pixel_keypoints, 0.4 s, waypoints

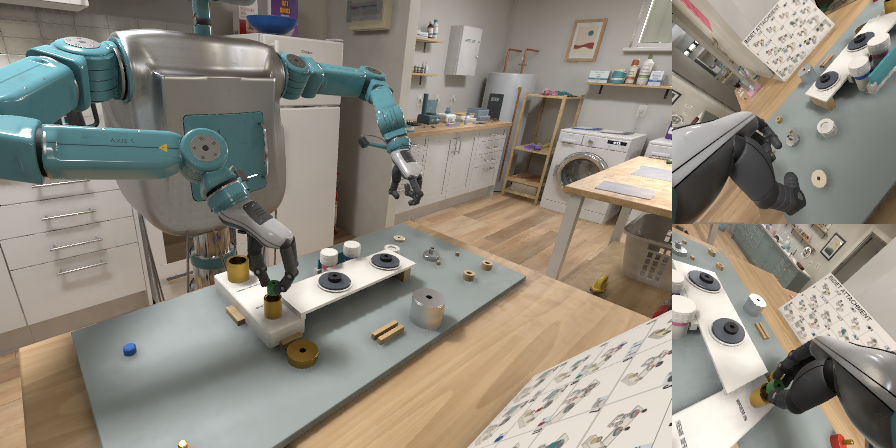R -103 93 597, -2 93 37, 91 17 -38, 14, tips 16 33 125, 24 62 125, 7 62 126. L 177 -54 961, -4 93 38, -50 -35 79, 26, tips 16 -19 106, 16 -75 108, 6 -44 74. Base. Camera 436, 5 -92 -39

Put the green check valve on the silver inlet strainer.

R432482501430583497442587505t501511497i499494498m500495498 L572400500560463503573473497t500500500i500500500m500500499 B500500500
